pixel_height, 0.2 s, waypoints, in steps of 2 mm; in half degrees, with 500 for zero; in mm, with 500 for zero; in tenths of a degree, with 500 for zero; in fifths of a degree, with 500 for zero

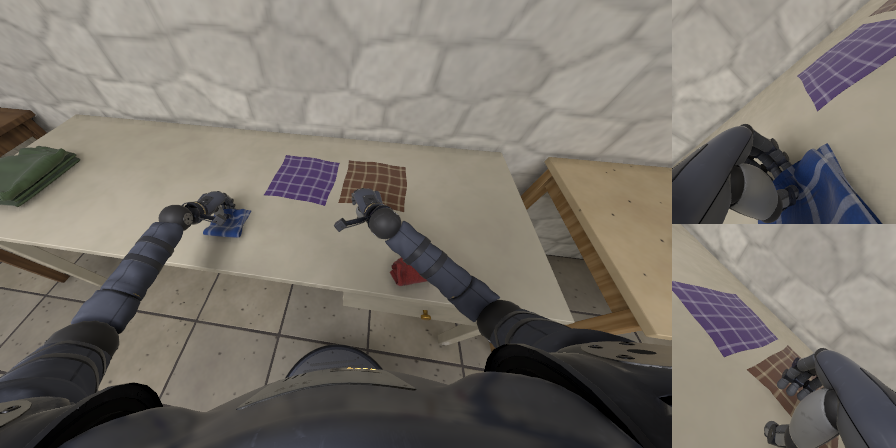R 72 576 461, -6 94 33, -16 -34 93, 40, tips 15 19 125, 21 74 126, 4 74 125, -13 74 121, -28 77 109. L -382 633 497, 4 96 26, -14 26 -95, 12, tips 15 -33 124, 21 -61 125, 4 -60 125, -12 -60 121, -28 -62 109. Base. Head -5 55. Camera 1453, 0 82 57, 100 0 0

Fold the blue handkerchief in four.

R357209439500500500501t500500500i500500500m500500500r500500500l500500500 L229210410504500499510t501506500i500496500m500495500r500495500l500494500 B500500500
